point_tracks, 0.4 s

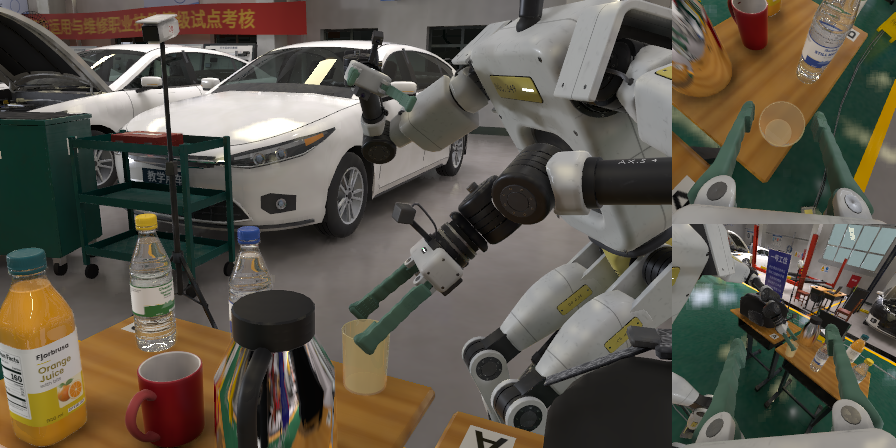R 96 -278 1176, 16 41 -90, -89 -32 -31, 124. L 42 148 832, -72 68 16, -4 -27 96, 90. Camera 1226, 1 -96 -27
0: (368.5, 79.1, 1.283)
1: (410.3, 103.1, 1.198)
2: (350.5, 75.7, 1.153)
10: (424.2, 269.6, 0.813)
11: (360.4, 307.9, 0.885)
12: (367.3, 341.0, 0.779)

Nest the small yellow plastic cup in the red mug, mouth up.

0: (368.5, 79.1, 1.283)
1: (410.4, 103.2, 1.198)
2: (350.5, 75.7, 1.153)
10: (424.3, 269.5, 0.813)
11: (361.2, 311.0, 0.874)
12: (366.6, 336.8, 0.790)
